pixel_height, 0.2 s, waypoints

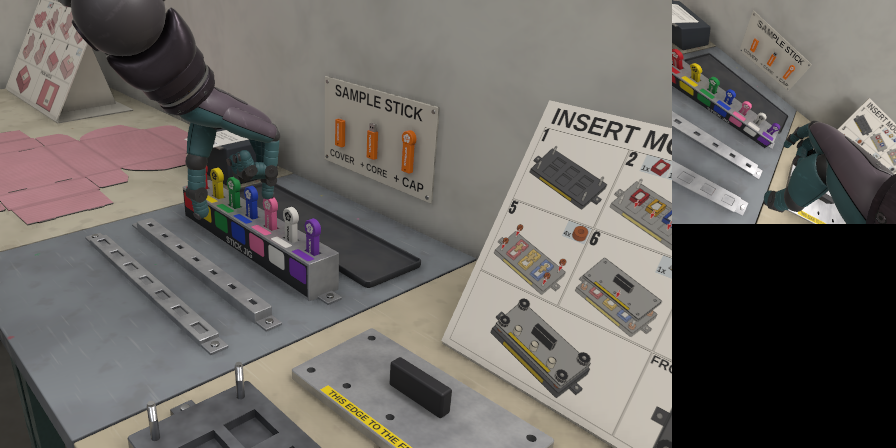R -108 279 671, 0 100 0, 77 0 64, 47, tips 15 4 125, 15 90 126, 7 43 74, -10 41 66, -21 39 60. Base. Camera 447, 0 42 91, 100 -1 0

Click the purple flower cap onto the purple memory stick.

done
